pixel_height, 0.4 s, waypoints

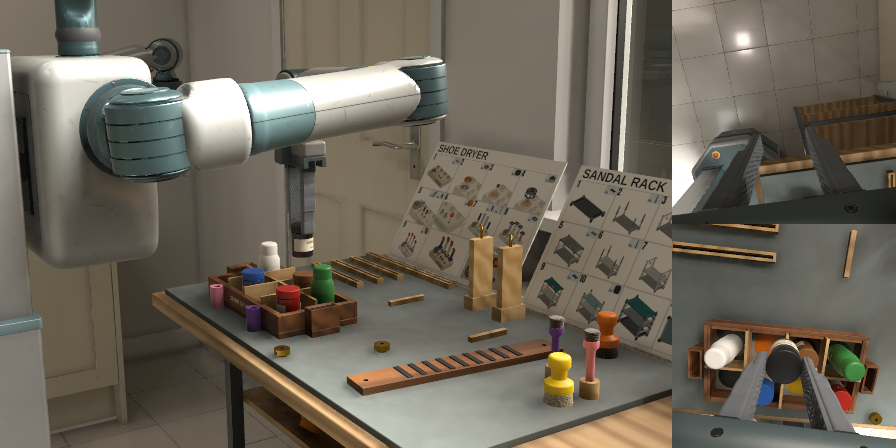R -71 372 1679, 0 100 -1, 48 -1 -88, 42. L -372 317 1991, 0 100 0, 86 0 51, 54. Base. Camera 541, 0 22 98, 100 1 0

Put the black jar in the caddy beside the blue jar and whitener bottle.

R237232146500500501495 B500500500
